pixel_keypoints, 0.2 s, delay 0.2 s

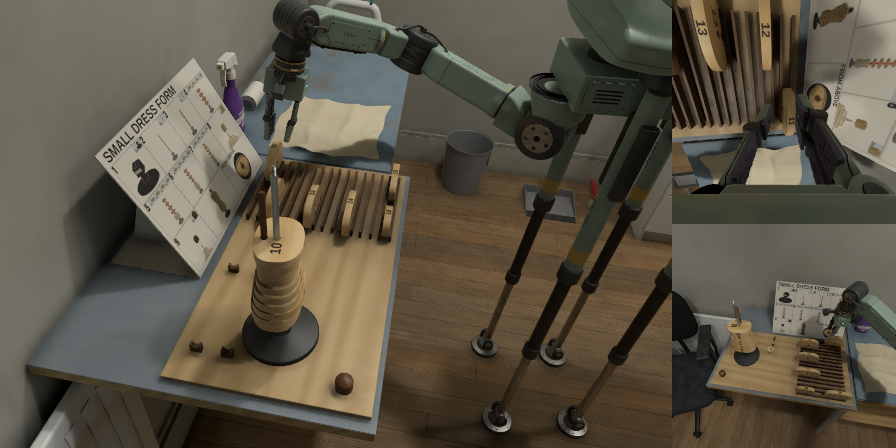R -127 -206 1136, -21 75 62, -96 -26 0, 30. Base. Camera 756, 4 -76 -65

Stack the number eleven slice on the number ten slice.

R436296559447371554427366558 B500500500
